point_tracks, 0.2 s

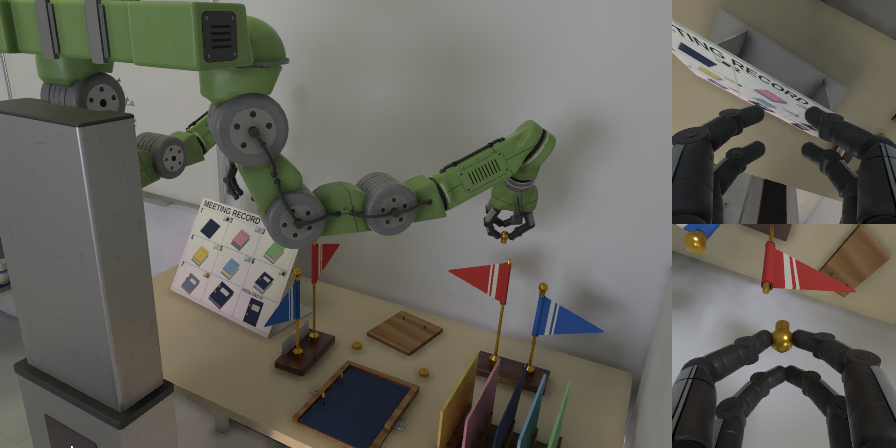R 378 10 1232, 5 63 77, -99 -7 12, 14, tips 19 -16 146, 18 14 146, -18 6 146, -18 -4 146. L -248 -85 1527, -2 93 36, 99 8 -15, 34, tips 18 25 147, 18 -25 146, -18 -25 146, -18 25 146. Base. Camera 815, 2 -93 -36
0: (514.0, 191.2, 1.139)
1: (510.9, 227.8, 1.230)
2: (495.2, 226.7, 1.234)
3: (0.019, -0.016, 0.146)
4: (0.018, 0.014, 0.146)
5: (-0.018, 0.006, 0.146)
6: (-0.018, -0.004, 0.146)
10: (244.4, 150.5, 1.484)
11: (255.6, 193.2, 1.523)
12: (236.9, 191.9, 1.532)
13: (0.018, 0.025, 0.147)
14: (0.018, -0.025, 0.146)
15: (-0.018, -0.025, 0.146)
16: (-0.018, 0.025, 0.146)
base: (0.000, 0.000, 0.000)

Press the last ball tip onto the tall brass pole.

0: (521.5, 199.1, 1.131)
1: (514.9, 235.2, 1.222)
2: (505.7, 234.6, 1.225)
3: (0.019, -0.001, 0.139)
4: (0.018, -0.009, 0.135)
5: (-0.018, -0.018, 0.133)
6: (-0.018, 0.020, 0.132)
10: (244.4, 150.4, 1.484)
11: (255.6, 193.2, 1.523)
12: (236.8, 191.9, 1.531)
14: (0.018, -0.025, 0.147)
15: (-0.018, -0.025, 0.147)
16: (-0.018, 0.025, 0.147)
